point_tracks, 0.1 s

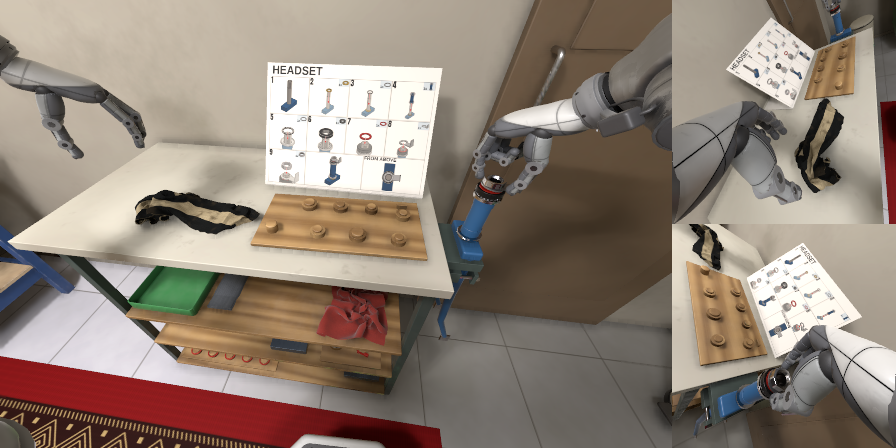R 281 -78 446, 6 68 73, -56 -58 59, 26, tips 14 21 134, 16 80 136, 7 47 77, -11 44 69. L -435 -149 482, 0 74 67, -82 38 -42, 81, tips 11 -2 134, 25 -100 136, 7 -100 135, -11 -100 131. Base. Head 5 42. Camera 390, 0 -74 -67
0: (529.3, 109.6, 0.358)
1: (507.5, 184.8, 0.432)
2: (483.1, 172.3, 0.459)
3: (0.014, 0.021, 0.134)
4: (0.016, 0.080, 0.136)
5: (0.007, 0.047, 0.077)
6: (-0.011, 0.044, 0.069)
10: (60.9, 72.9, 0.402)
11: (73.0, 151.7, 0.461)
12: (137.3, 138.3, 0.504)
13: (0.011, -0.002, 0.134)
14: (0.025, -0.100, 0.136)
15: (0.007, -0.100, 0.135)
16: (-0.011, -0.100, 0.131)
base: (0.000, 0.000, 0.000)
head: (0.088, 0.732)

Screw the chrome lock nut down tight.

0: (533.8, 108.9, 0.357)
1: (508.7, 182.0, 0.437)
2: (481.2, 173.1, 0.455)
3: (0.013, 0.022, 0.134)
5: (0.006, 0.047, 0.079)
6: (-0.011, 0.044, 0.071)
10: (61.1, 73.0, 0.402)
11: (73.2, 151.7, 0.461)
12: (137.3, 138.4, 0.504)
13: (0.011, -0.001, 0.134)
14: (0.025, -0.100, 0.135)
